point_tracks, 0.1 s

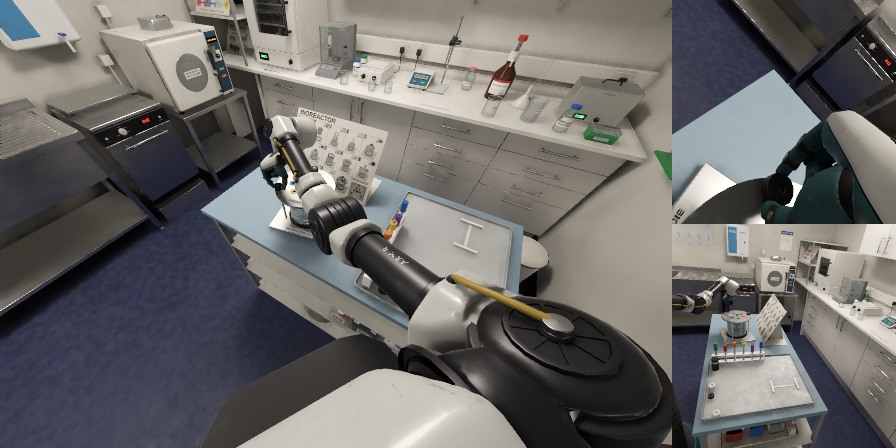R -199 -132 764, 0 64 77, -96 -21 18, 13, tips 15 27 124, 15 65 126, 7 45 63, -10 43 56, -22 42 50. Base. Head -25 50. Camera 688, 0 -64 -77
0: (268.6, 153.4, 0.672)
1: (281.0, 185.2, 0.761)
2: (272.2, 183.4, 0.767)
3: (0.015, 0.027, 0.124)
4: (0.015, 0.065, 0.126)
5: (0.007, 0.045, 0.063)
6: (-0.010, 0.043, 0.056)
7: (-0.022, 0.042, 0.050)
base: (0.000, 0.000, 0.000)
head: (-0.437, 0.871)

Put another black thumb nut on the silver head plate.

0: (268.6, 153.5, 0.672)
1: (279.3, 185.0, 0.762)
2: (273.9, 183.9, 0.766)
3: (0.015, 0.029, 0.123)
4: (0.015, 0.061, 0.125)
5: (0.007, 0.045, 0.064)
6: (-0.010, 0.043, 0.057)
7: (-0.022, 0.042, 0.051)
head: (-0.435, 0.872)
